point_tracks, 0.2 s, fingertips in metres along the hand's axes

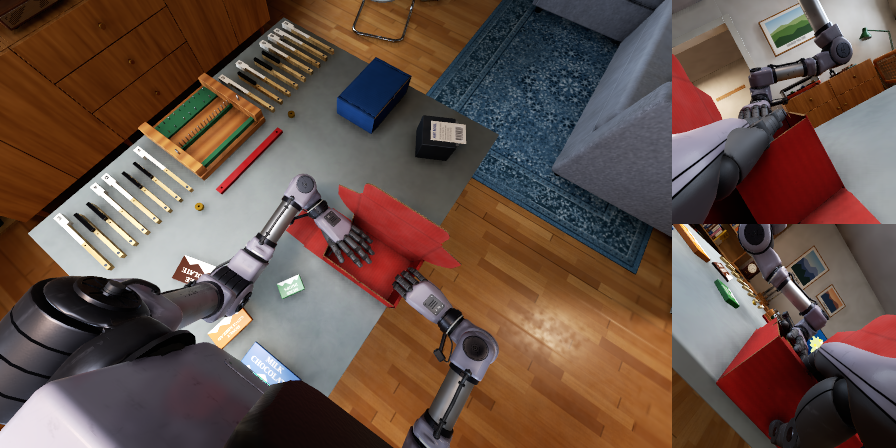R 193 179 717, -19 -19 96, -74 -62 -27, 16, tips 15 37 123, 22 68 124, 5 67 124, -13 68 121, -34 74 109. L 15 85 767, 26 70 66, -69 -34 64, 29, tips 56 -104 74, 30 -143 97, 5 -153 102, -20 -145 97, -44 -122 85. Base. Camera 1523, 0 -32 -95
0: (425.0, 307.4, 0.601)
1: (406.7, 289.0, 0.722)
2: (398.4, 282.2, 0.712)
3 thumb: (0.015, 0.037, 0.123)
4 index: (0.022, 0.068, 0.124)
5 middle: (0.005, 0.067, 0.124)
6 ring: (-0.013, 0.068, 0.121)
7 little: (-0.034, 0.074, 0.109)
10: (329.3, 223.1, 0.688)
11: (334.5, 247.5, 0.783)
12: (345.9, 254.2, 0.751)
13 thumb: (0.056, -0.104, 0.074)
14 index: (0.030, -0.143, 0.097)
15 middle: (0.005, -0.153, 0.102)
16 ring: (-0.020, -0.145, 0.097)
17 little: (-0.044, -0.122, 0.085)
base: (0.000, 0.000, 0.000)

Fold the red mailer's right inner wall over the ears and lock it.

0: (425.3, 302.1, 0.602)
1: (404.5, 287.6, 0.721)
2: (399.4, 283.4, 0.716)
3 thumb: (0.011, 0.044, 0.121)
4 index: (0.023, 0.068, 0.124)
5 middle: (0.005, 0.068, 0.124)
6 ring: (-0.013, 0.067, 0.122)
7 little: (-0.032, 0.071, 0.109)
10: (329.1, 224.0, 0.693)
11: (334.3, 248.6, 0.787)
12: (345.7, 255.2, 0.755)
14 index: (0.030, -0.144, 0.097)
17 little: (-0.043, -0.122, 0.085)
